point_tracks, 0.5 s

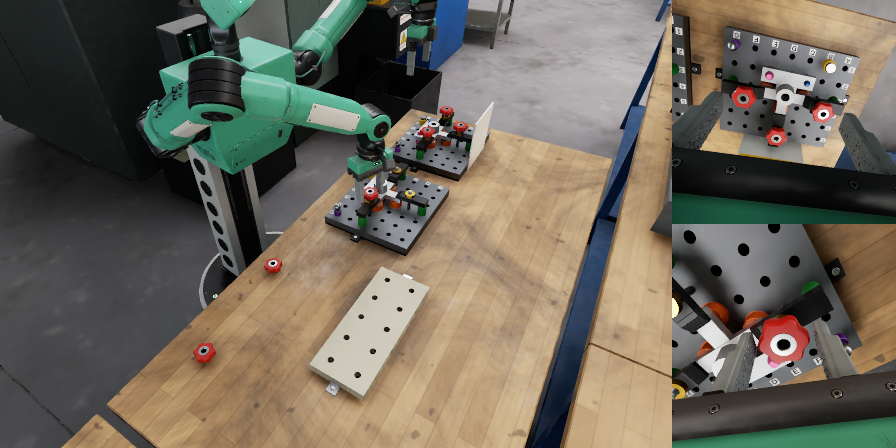R 90 -83 1144, 4 74 68, -82 41 -40, 55. L 253 -492 1321, 3 74 67, 51 -59 62, 110. Base. Camera 824, -4 -74 -67
0: (369.7, 153.5, 1.063)
1: (379.9, 186.4, 1.159)
2: (357.7, 197.0, 1.129)
10: (421.3, 21.6, 1.240)
11: (425.3, 55.5, 1.361)
12: (408.7, 70.6, 1.280)
base: (0.000, 0.000, 0.000)

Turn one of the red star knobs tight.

0: (369.8, 153.2, 1.062)
1: (366.3, 183.1, 1.171)
2: (371.8, 200.2, 1.116)
10: (421.2, 21.6, 1.240)
11: (425.3, 55.4, 1.361)
12: (408.7, 70.6, 1.280)
